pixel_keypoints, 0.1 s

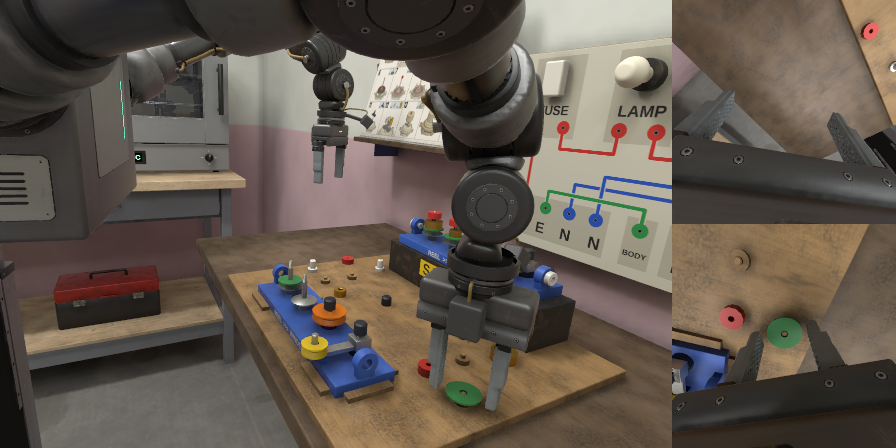R 142 178 453, -5 97 26, 84 18 -52, 51. L -17 -118 994, -5 97 25, -39 21 -89, 110. Camera 316, 5 -97 -26

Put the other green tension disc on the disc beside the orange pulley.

R641591501612732479640749525 L494351500
